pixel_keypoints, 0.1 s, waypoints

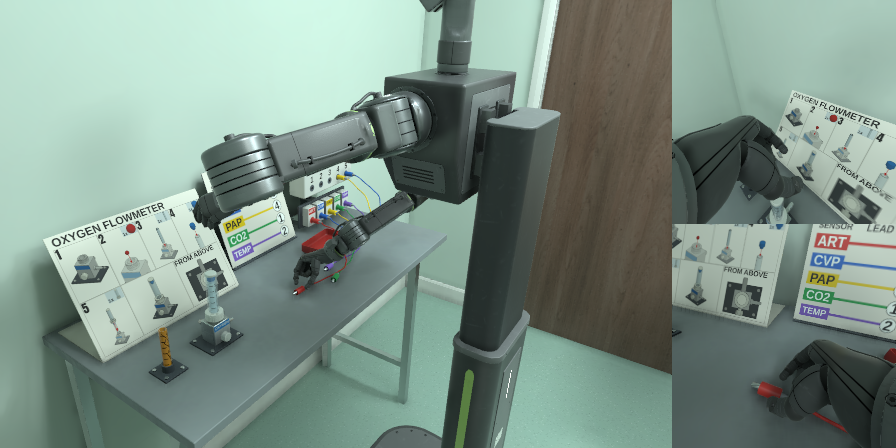R -95 167 1394, -35 93 -7, -78 -26 56, 15, tips 13 20 104, 12 59 105, 5 37 62, -9 34 55, -18 33 50. L -275 -14 1086, -31 47 83, 88 -18 43, 21, tips 13 -16 104, 13 -63 106, 5 -36 62, -8 -34 55, -18 -33 50. Base. Camera 736, 1 -92 -40

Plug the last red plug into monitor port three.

R479532502471596500459589504t500500500i500500500m500500499r500500500l501500499 L381445501386486502364491500t500501500i500500499m500499500r500500500l500500500 B501500501
